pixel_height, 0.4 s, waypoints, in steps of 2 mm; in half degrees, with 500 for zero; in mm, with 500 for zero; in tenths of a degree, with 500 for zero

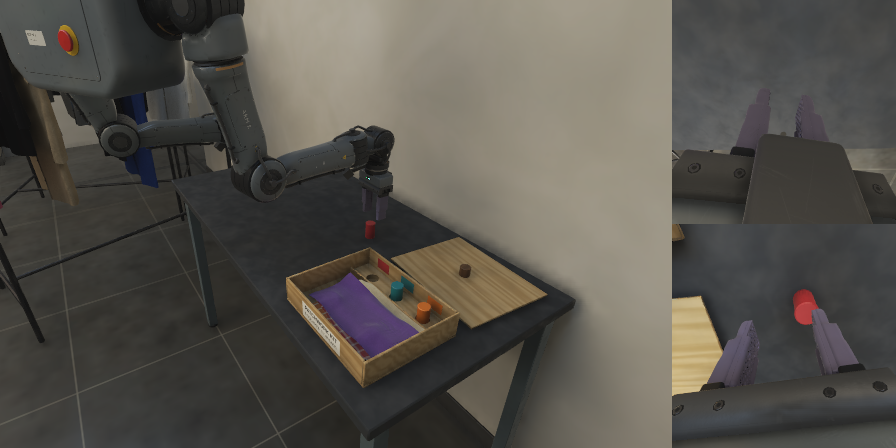R 113 539 1054, 0 100 0, -55 1 84, 53. L -285 534 1276, -2 100 5, 31 6 -95, 28. Base. Camera 1402, 0 48 88, 100 -1 0

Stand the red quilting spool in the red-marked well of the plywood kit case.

R370218411501499500503 L249178434 B500500500
